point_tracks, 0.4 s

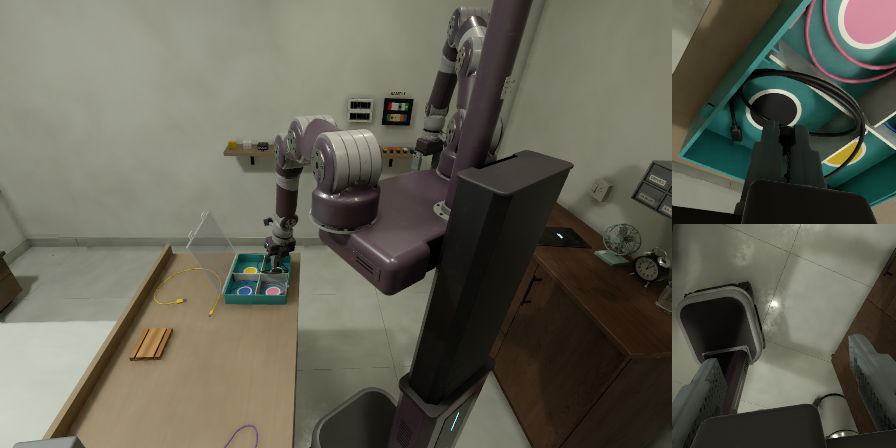R 325 -192 1207, -4 85 52, 81 -28 52, 94. L -218 142 1201, -26 74 62, -84 15 -52, 9. Base. Camera 815, 4 -85 -53
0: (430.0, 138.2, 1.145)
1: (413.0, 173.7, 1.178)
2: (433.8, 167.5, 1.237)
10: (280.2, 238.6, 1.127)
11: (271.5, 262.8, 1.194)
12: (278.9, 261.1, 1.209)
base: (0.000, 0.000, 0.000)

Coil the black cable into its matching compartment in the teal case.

0: (430.1, 138.3, 1.145)
1: (413.1, 173.7, 1.178)
2: (433.9, 167.5, 1.237)
10: (284.9, 242.2, 1.142)
11: (277.2, 262.2, 1.223)
12: (282.1, 264.5, 1.222)
